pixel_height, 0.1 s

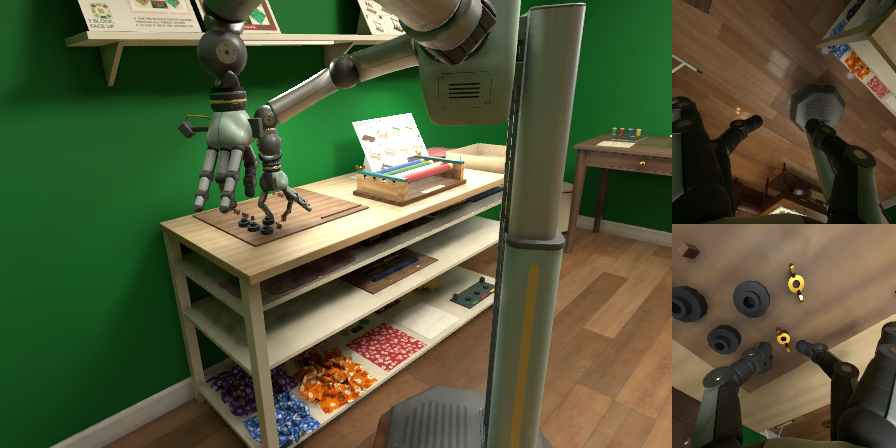R -214 446 1359, 3 100 -1, 98 -3 18, 27, tips 0 -23 145, 23 102 129, 0 22 147, -23 103 129. L -180 204 742, 0 100 0, 26 0 96, 50, tips 0 35 145, 23 -98 133, 0 -33 147, -23 -99 133. Base. Camera 503, -2 34 94, 100 5 0

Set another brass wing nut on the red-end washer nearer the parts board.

R277213056500501500500t500500500i500500500m500500500r500500500 L239193299500500500500t500500500i500496497m500500500r500496497 B500500500
